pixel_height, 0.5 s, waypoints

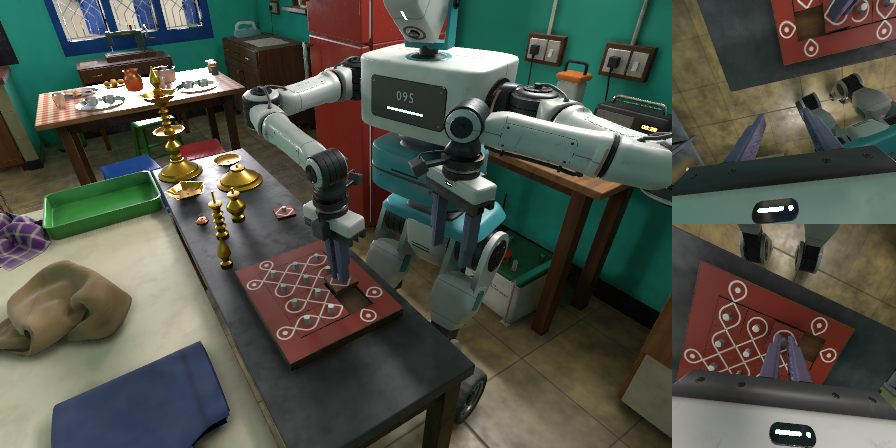R -18 576 686, 5 100 4, 71 -1 -71, 12. L 201 488 642, 0 100 0, -45 0 89, 70. Base. Camera 634, -3 55 84, 100 5 0

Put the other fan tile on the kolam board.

R339274055499501501497 L450249146 B500500500
